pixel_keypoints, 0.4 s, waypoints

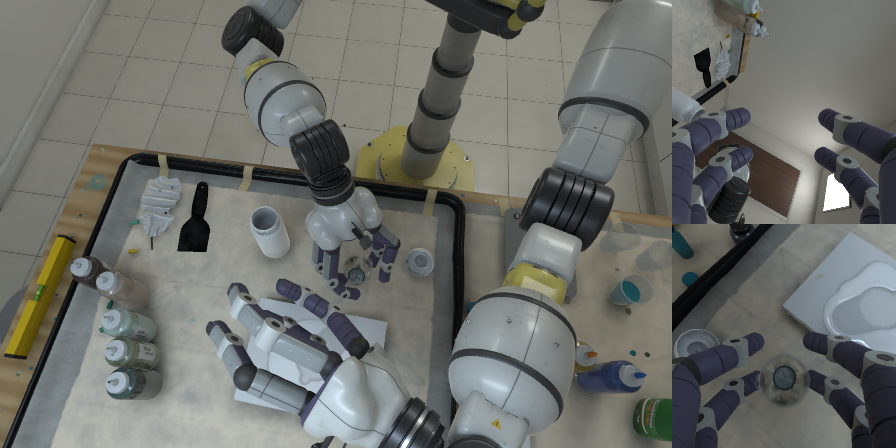R 60 117 935, 27 74 61, -87 46 -18, 51, tips 29 -38 235, 29 38 234, -29 40 235, -29 -40 235. L -112 124 588, -77 -50 39, -41 -8 -91, 90, tips 29 58 235, 29 -57 234, -29 -58 235, -29 57 234. Camera 991, -1 -39 -92

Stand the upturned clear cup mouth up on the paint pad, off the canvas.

R512518502541561503509589500t500488500i500512500m500498497r500503497 L485706500397634496443621503t500500500i500500500m500500500r500501500
